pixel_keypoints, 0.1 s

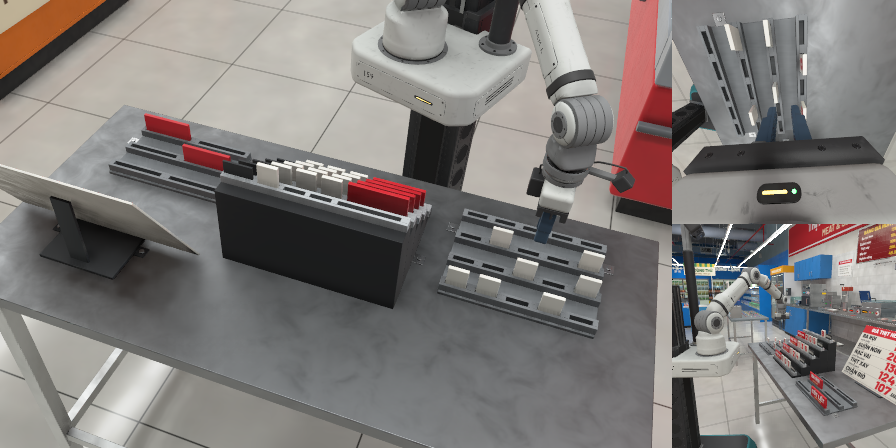R 348 10 1149, -4 71 70, -34 65 -68, 20. Base. Camera 957, 3 -71 -70

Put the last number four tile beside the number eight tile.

R748453516729519514726542514 B500500500
